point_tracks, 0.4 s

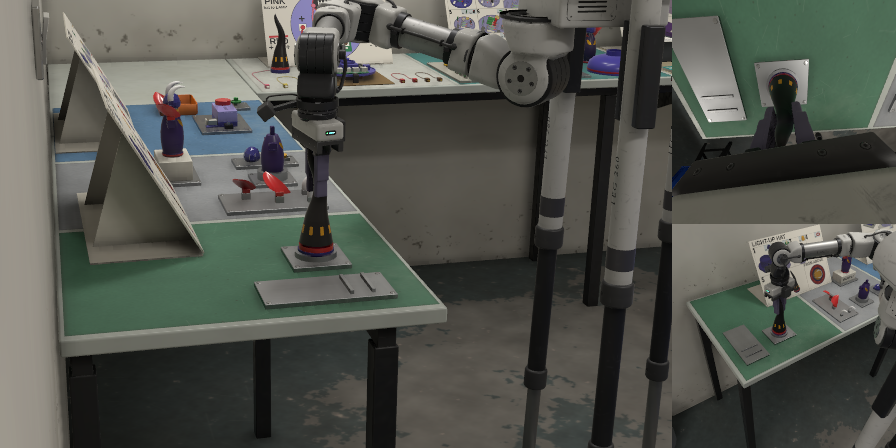R -32 -62 1868, -1 94 34, -40 -31 86, 23. Base. Camera 1455, 1 -95 -31
0: (316.1, 115.6, 1.828)
1: (320.8, 189.3, 1.850)
2: (310.8, 182.1, 1.887)
base: (0.000, 0.000, 0.000)

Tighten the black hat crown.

0: (314.8, 116.2, 1.828)
1: (313.0, 188.1, 1.859)
2: (318.1, 184.8, 1.876)
